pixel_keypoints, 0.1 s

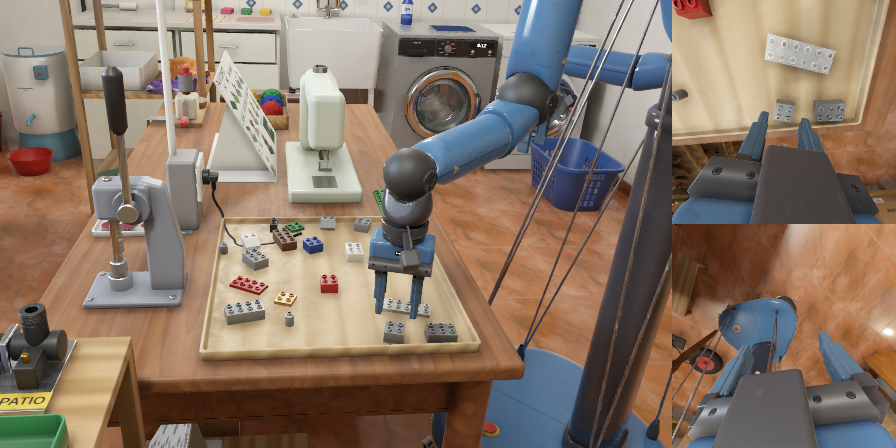R 510 -210 1574, -4 90 43, 65 -31 69, 94. L 96 129 957, -4 90 44, 98 12 -16, 44. Base. Camera 1353, 4 -90 -43

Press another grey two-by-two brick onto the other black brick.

R702311500 L565520501579625500540616500 B500500500
